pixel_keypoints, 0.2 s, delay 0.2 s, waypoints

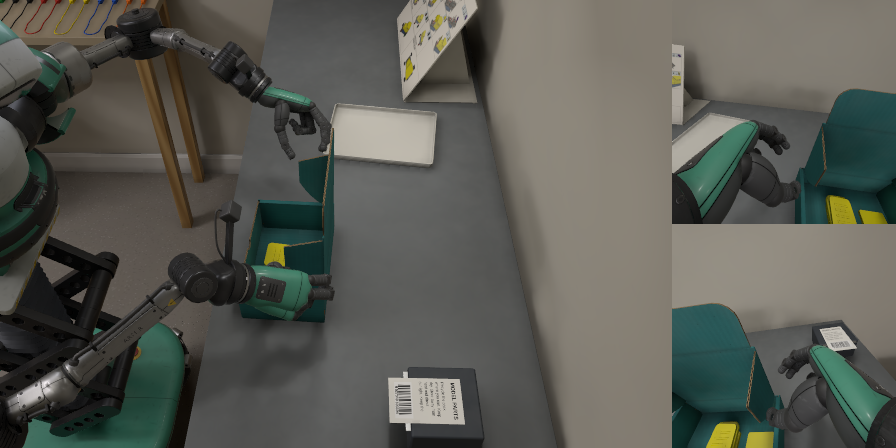R -51 89 1024, 24 1 97, 93 27 -24, 52, tips 15 12 125, 24 78 126, 6 79 125, -10 41 65, -22 40 58. L -58 -148 1213, 24 96 11, -95 26 -19, 48, tips 16 -15 125, 24 -79 126, 7 -78 126, -10 -41 66, -22 -39 60. Base. Camera 973, -1 -68 -73

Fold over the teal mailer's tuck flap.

R417595499422585499460596501t500502500i500500500m500501500r500499501l501499501 L429273411436375450470357434t500501500i500501500m500500500r500500500l500500499 B500500500
